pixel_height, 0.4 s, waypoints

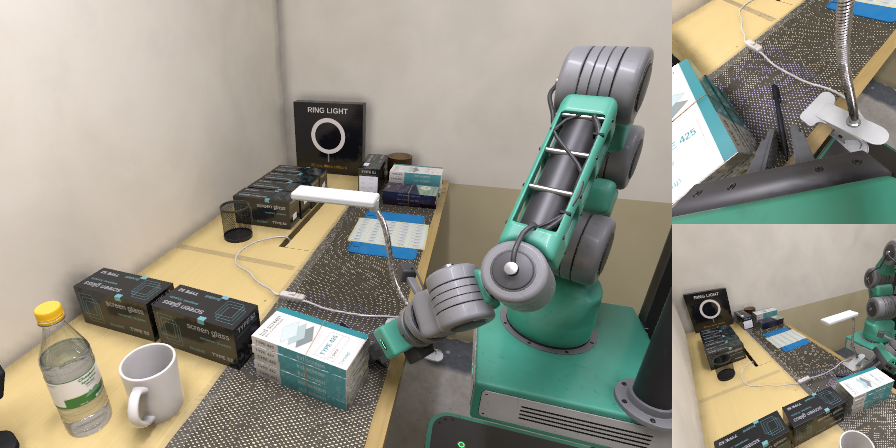R 65 532 581, -35 79 50, 82 0 57, 24. Camera 549, -1 43 90, 100 2 0

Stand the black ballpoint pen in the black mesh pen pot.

R376350017499501501476
